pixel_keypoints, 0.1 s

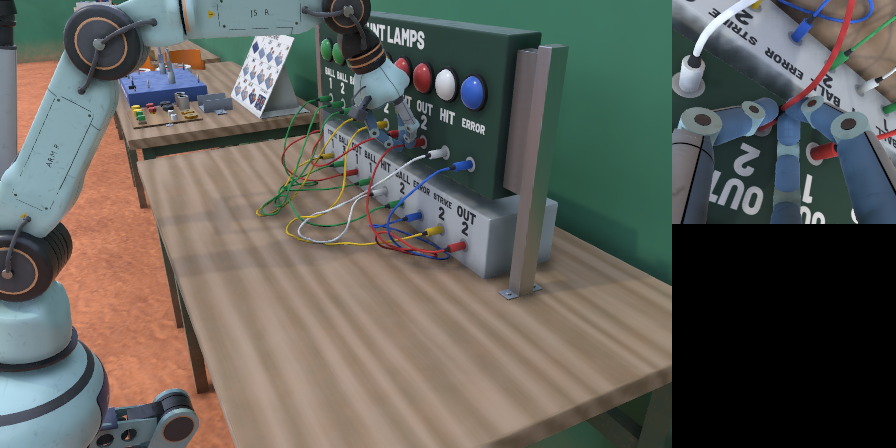R 119 -148 951, 43 72 54, -49 -32 81, 4, tips 0 -14 146, 10 4 149, -1 5 145. Base. Camera 473, -3 -90 -43

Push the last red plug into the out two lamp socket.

R538286500582383467548366533t500461501i535522498m456521501 B500500500
